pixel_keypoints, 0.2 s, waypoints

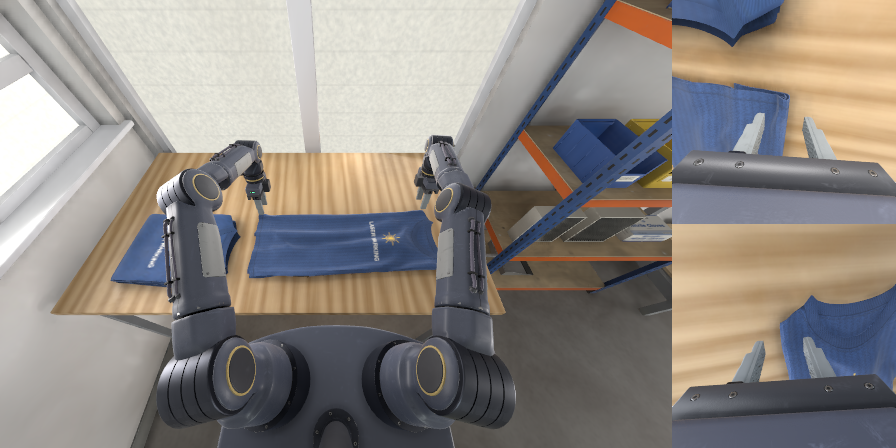R 332 -88 910, 0 73 68, 3 68 -73, 48. L -281 -66 896, 0 73 68, -3 -68 73, 48. Base. Head 0 54. Camera 754, 0 -58 -82

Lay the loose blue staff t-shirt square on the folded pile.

R593418463580450474588470464 L418426463427458474424478464 B500500500 E500500
